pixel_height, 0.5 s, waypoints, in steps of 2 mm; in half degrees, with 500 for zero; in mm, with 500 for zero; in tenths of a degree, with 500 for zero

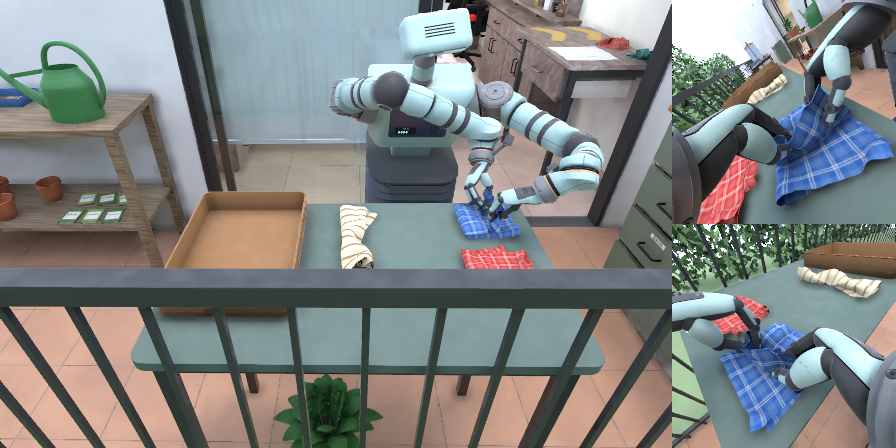R 379 618 915, 43 68 -60, -89 19 -42, 0, tips 13 36 103, 17 48 105, 4 46 104. L 385 615 854, -21 96 19, 98 21 3, 0, tips 9 -40 102, 17 -47 105, 3 -49 106. Base. Camera 1468, -1 59 81, 100 2 0

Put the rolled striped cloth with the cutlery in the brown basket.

R489202426503495499520t499488502i501506501m500508501 L499216428499500483521t503517503i501493500m501494499 B500500500
